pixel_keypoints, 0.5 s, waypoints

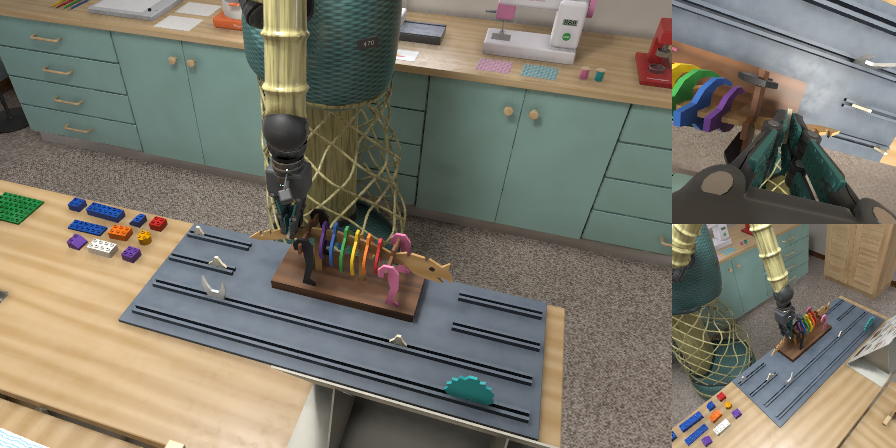R -93 -4 1190, 0 76 66, -95 -21 24, 6. Base. Camera 935, -1 -75 -66

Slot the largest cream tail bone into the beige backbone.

R452433505460502505452499504 B500500500
